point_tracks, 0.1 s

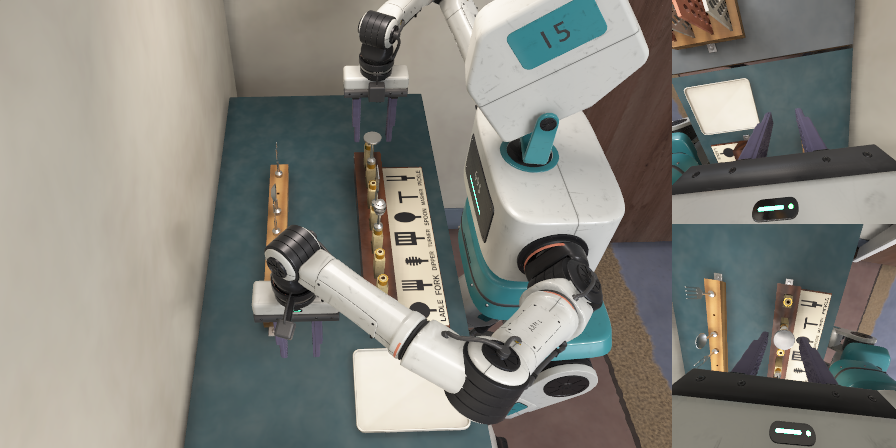R 81 -197 1366, 0 65 76, 100 -2 1, 58. L -60 209 1049, 0 66 75, -100 2 -2, 43. Base. Camera 1106, 0 -66 -75
0: (374.0, 88.9, 1.276)
1: (353.9, 133.8, 1.366)
2: (389.3, 133.1, 1.367)
10: (296.2, 307.6, 0.958)
11: (280.7, 347.4, 1.048)
12: (317.8, 346.6, 1.049)
base: (0.000, 0.000, 0.000)

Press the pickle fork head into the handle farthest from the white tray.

0: (359.7, 86.9, 1.248)
1: (340.2, 132.9, 1.338)
2: (376.4, 132.2, 1.339)
10: (296.2, 307.8, 0.958)
11: (280.7, 347.5, 1.048)
12: (317.9, 346.7, 1.049)
